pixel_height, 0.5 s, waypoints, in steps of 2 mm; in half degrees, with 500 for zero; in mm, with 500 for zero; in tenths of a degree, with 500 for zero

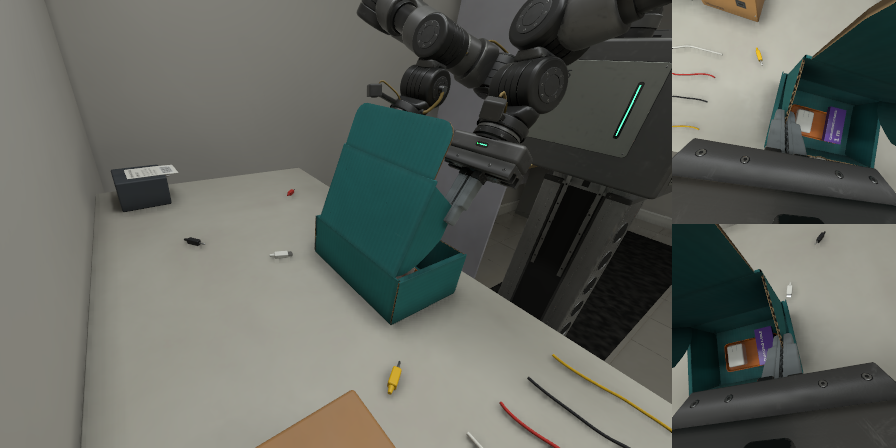R 71 197 590, -51 79 -33, -53 1 85, 2. L 183 193 413, -43 85 -29, -58 -1 81, 2. Base. Camera 1159, 3 47 88, 100 -6 0

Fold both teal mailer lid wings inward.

R369184468486500522498 L452226470484500522498 B500500499
